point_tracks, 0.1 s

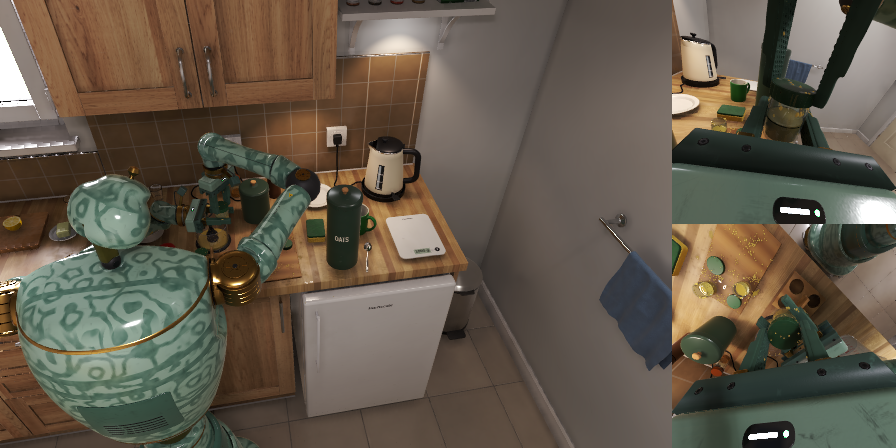R -350 -57 1469, -3 75 66, -46 57 -68, 43. L -335 -27 1499, 100 0 1, 1 66 -75, 42. Base. Camera 1215, 2 -74 -67
0: (215.3, 172.0, 1.390)
1: (226.7, 198.7, 1.490)
2: (213.8, 210.0, 1.448)
10: (188.8, 214.3, 1.498)
11: (225.8, 221.0, 1.476)
12: (229.0, 208.2, 1.522)
base: (0.000, 0.000, 0.000)

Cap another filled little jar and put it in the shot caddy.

0: (215.3, 171.5, 1.390)
1: (229.0, 200.4, 1.482)
2: (212.8, 206.5, 1.459)
10: (188.5, 215.2, 1.496)
11: (226.1, 220.4, 1.479)
12: (228.5, 209.7, 1.518)
